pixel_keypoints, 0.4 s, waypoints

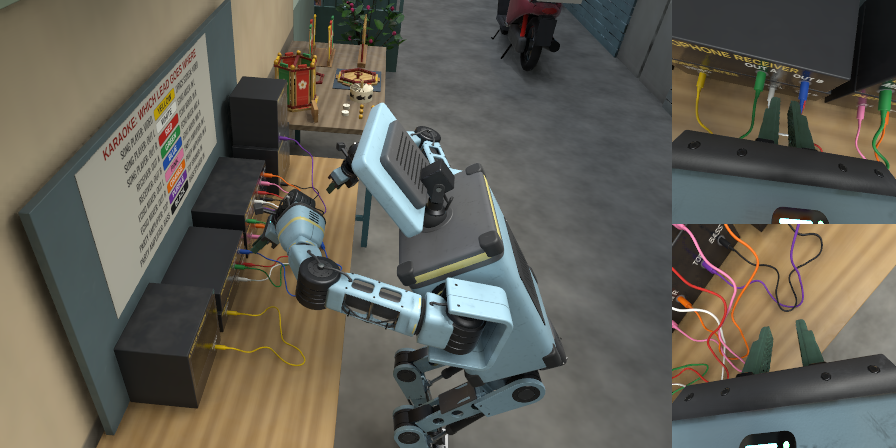R -7 -125 1814, -42 43 80, 70 -40 58, 30. L -236 68 1562, -64 58 50, 8 -59 80, 12. Base. Camera 1934, 4 -80 -60

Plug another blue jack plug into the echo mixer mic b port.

R507460474487485478498477477 L450512440428546445426557444 B500500500
